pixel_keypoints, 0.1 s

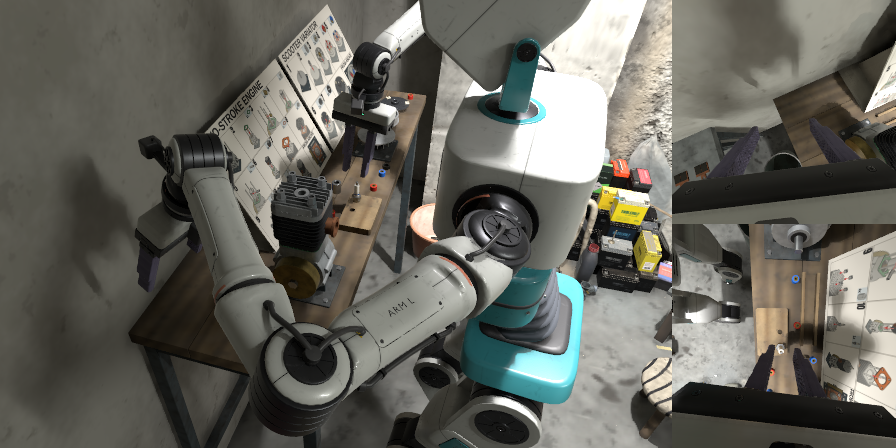R 46 -130 1234, -10 77 63, -90 -34 27, 34. L -261 61 845, -36 54 76, 54 -54 64, 93. Base. Camera 824, 0 -76 -65

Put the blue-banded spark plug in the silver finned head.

R522355514531425516509419514 L346494500 B500500500
